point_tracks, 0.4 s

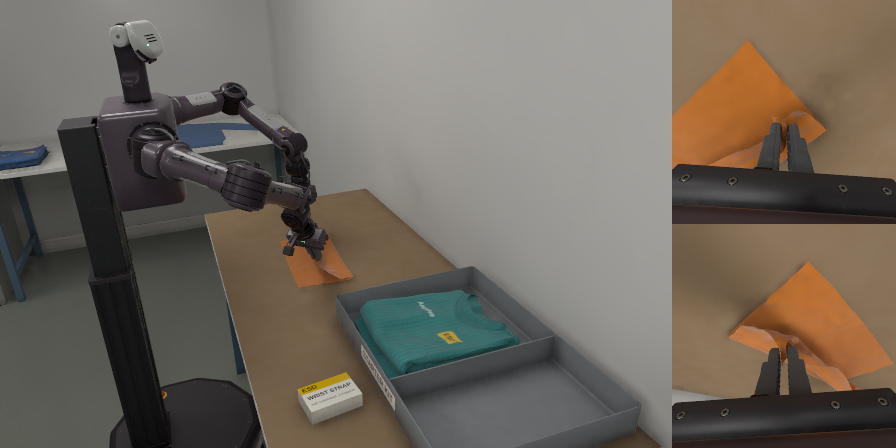R -60 96 1655, 25 61 75, -90 -13 41, 8. L -105 -10 1936, 12 90 43, 52 -42 74, 8. Base. Camera 1645, -5 -91 -40
0: (303.9, 231.2, 1.565)
1: (319.5, 255.2, 1.650)
2: (311.5, 253.8, 1.661)
10: (300.6, 189.2, 1.885)
11: (307.7, 218.6, 1.946)
12: (303.4, 221.8, 1.926)
base: (0.000, 0.000, 0.000)

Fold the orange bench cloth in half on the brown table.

0: (302.9, 231.9, 1.565)
1: (318.0, 255.8, 1.650)
2: (311.0, 254.6, 1.660)
10: (299.8, 189.8, 1.885)
11: (306.9, 219.1, 1.946)
12: (302.6, 222.4, 1.926)
